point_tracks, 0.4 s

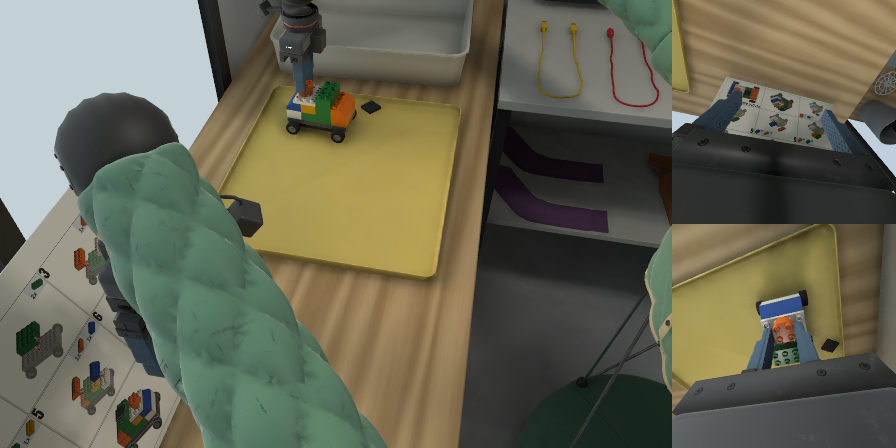R -63 -286 1201, 2 69 73, 32 -69 65, 29. L -156 89 601, 3 69 72, -20 71 -67, 110. Camera 780, -3 -69 -73
0: (299.5, 24.8, 1.114)
1: (299.0, 87.1, 1.185)
2: (307.7, 73.8, 1.217)
10: (148.5, 230.7, 0.514)
11: (153.0, 369.0, 0.557)
12: (201.3, 262.9, 0.644)

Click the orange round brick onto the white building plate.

0: (299.1, 24.3, 1.115)
1: (297.5, 88.7, 1.181)
2: (308.9, 71.6, 1.223)
10: (148.3, 229.2, 0.515)
11: (152.7, 367.5, 0.558)
12: (201.0, 261.7, 0.645)
